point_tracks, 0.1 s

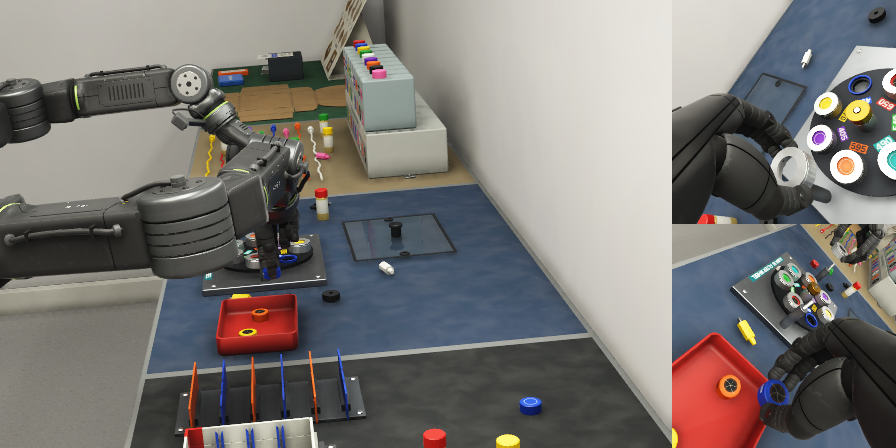R -92 61 1585, 8 95 30, -13 -29 95, 18, tips 12 24 104, 20 54 106, 4 55 105, -8 36 47, -18 35 43. L -142 -62 1904, 7 95 29, -95 -2 30, 29, tips 13 -18 104, 20 -59 105, 5 -59 105, -9 -36 47, -18 -35 43. Base. Camera 604, -7 -95 -29
0: (261.7, 184.6, 1.549)
1: (270.9, 270.5, 1.567)
2: (268.9, 261.7, 1.603)
3: (0.012, 0.024, 0.104)
4: (0.020, 0.054, 0.106)
5: (0.004, 0.055, 0.105)
6: (-0.008, 0.036, 0.047)
7: (-0.018, 0.035, 0.043)
10: (244.6, 117.4, 1.869)
11: (237.9, 186.5, 1.912)
12: (264.6, 186.9, 1.897)
13: (0.013, -0.018, 0.104)
14: (0.020, -0.059, 0.105)
15: (0.005, -0.059, 0.105)
16: (-0.009, -0.036, 0.047)
17: (-0.018, -0.035, 0.043)
base: (0.000, 0.000, 0.000)

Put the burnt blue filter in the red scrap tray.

0: (261.6, 216.2, 1.527)
1: (269.4, 301.3, 1.552)
2: (269.0, 295.4, 1.574)
3: (0.014, 0.037, 0.100)
4: (0.019, 0.046, 0.103)
5: (0.004, 0.049, 0.103)
6: (-0.009, 0.036, 0.047)
7: (-0.018, 0.034, 0.043)
10: (244.6, 117.4, 1.869)
11: (242.0, 186.5, 1.909)
12: (260.5, 186.7, 1.899)
13: (0.014, -0.037, 0.099)
14: (0.018, -0.049, 0.103)
15: (0.005, -0.050, 0.102)
17: (-0.018, -0.034, 0.043)
